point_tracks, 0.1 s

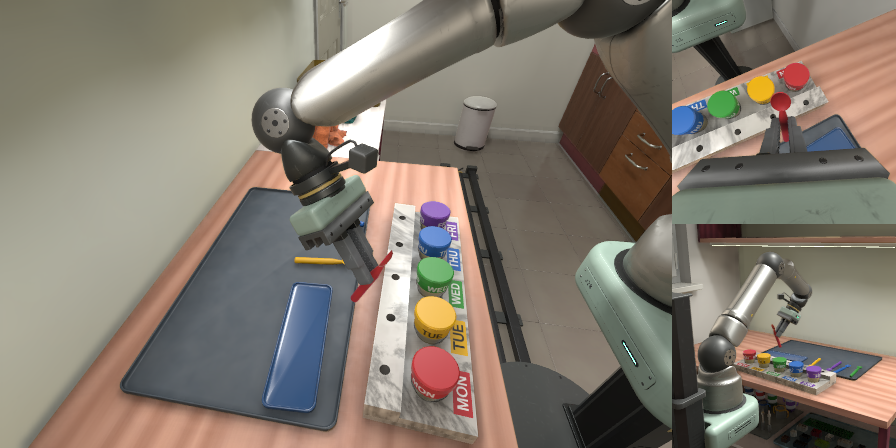R 42 65 462, 47 85 23, -54 48 -69, 11. Base. Camera 491, 1 -77 -63
0: (323.8, 194.0, 0.435)
1: (371.2, 263.6, 0.473)
2: (360.4, 276.8, 0.451)
base: (0.000, 0.000, 0.000)

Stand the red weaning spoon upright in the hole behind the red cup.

0: (317.4, 208.3, 0.428)
1: (376.0, 276.6, 0.450)
2: (364.9, 290.0, 0.431)
